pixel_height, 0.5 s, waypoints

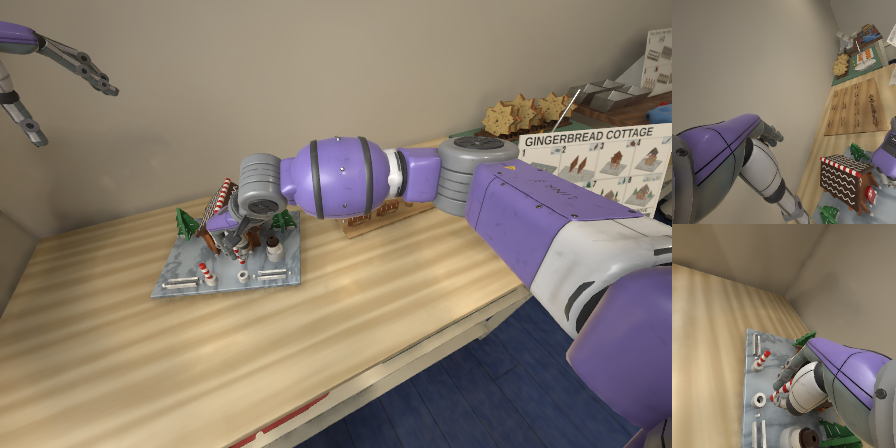R -204 408 318, 0 100 0, -91 0 42, 3, tips 15 37 124, 24 53 125, 6 56 125, -10 42 56. L -376 137 364, 11 97 24, -40 26 -88, 96, tips 15 12 123, 21 -106 124, 4 -106 125, -13 -107 122. Base. Camera 511, 0 71 70, 100 0 0

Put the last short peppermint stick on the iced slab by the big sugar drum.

R236263071500500501497t501509497i499496498m499494497r500501500 L074109375 B500500500
